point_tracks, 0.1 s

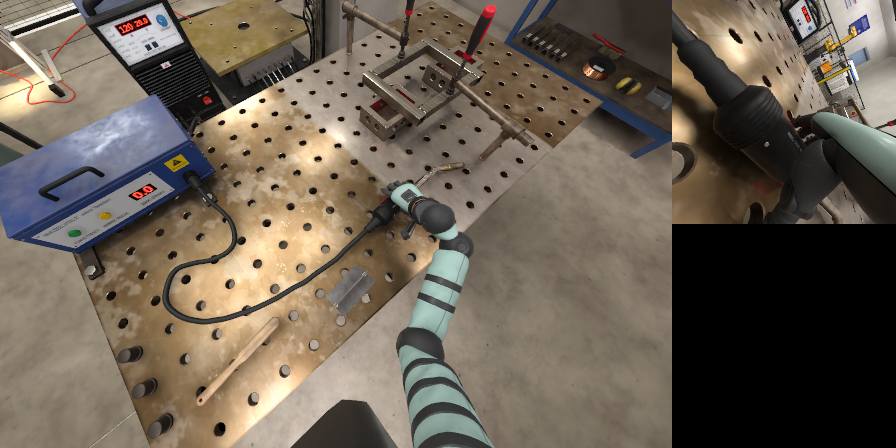R 224 -67 772, 28 10 95, -60 -76 26, 96, tips 12 -20 120, 28 127 113, 5 115 125, -17 114 120, -38 95 107. Camera 718, 0 -36 -93
0: (399.9, 195.9, 0.658)
1: (411.6, 216.2, 0.757)
2: (388.9, 191.4, 0.787)
3: (0.012, -0.020, 0.120)
4: (0.028, 0.127, 0.113)
5: (0.005, 0.115, 0.125)
6: (-0.017, 0.114, 0.120)
7: (-0.038, 0.095, 0.107)

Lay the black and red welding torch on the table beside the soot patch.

0: (398.5, 193.2, 0.633)
1: (410.2, 214.7, 0.733)
2: (387.9, 188.4, 0.762)
3: (0.012, -0.019, 0.120)
5: (0.005, 0.114, 0.125)
6: (-0.017, 0.113, 0.120)
7: (-0.039, 0.097, 0.106)
